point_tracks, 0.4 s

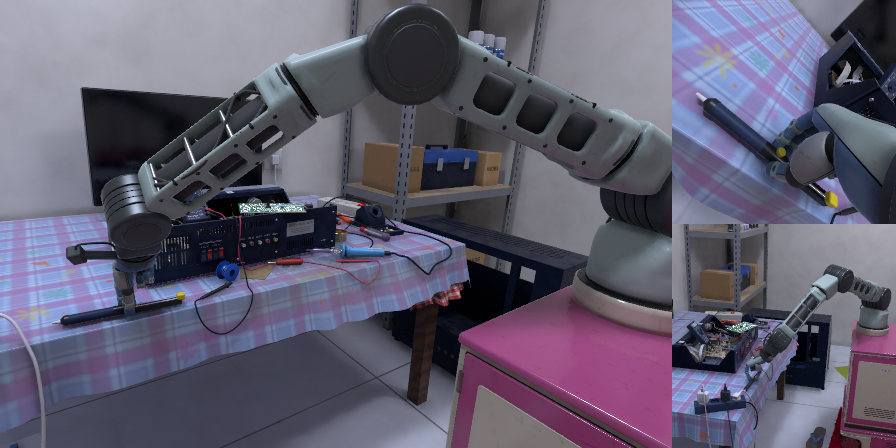R -354 139 686, -5 96 26, -54 -25 81, 12, tips 13 28 104, 20 53 105, 6 52 105, -8 33 49, -18 33 44. Camera 347, 5 -96 -26
0: (121.4, 237.3, 0.655)
1: (128.7, 308.3, 0.673)
2: (126.4, 300.6, 0.699)
3: (0.013, 0.028, 0.104)
4: (0.020, 0.053, 0.105)
5: (0.006, 0.052, 0.105)
6: (-0.008, 0.033, 0.049)
7: (-0.018, 0.033, 0.044)

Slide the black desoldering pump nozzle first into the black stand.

0: (129.3, 193.3, 0.649)
1: (136.2, 264.9, 0.673)
2: (135.0, 261.0, 0.689)
3: (0.015, 0.044, 0.099)
4: (0.019, 0.046, 0.103)
5: (0.005, 0.044, 0.102)
6: (-0.008, 0.034, 0.047)
7: (-0.018, 0.034, 0.043)
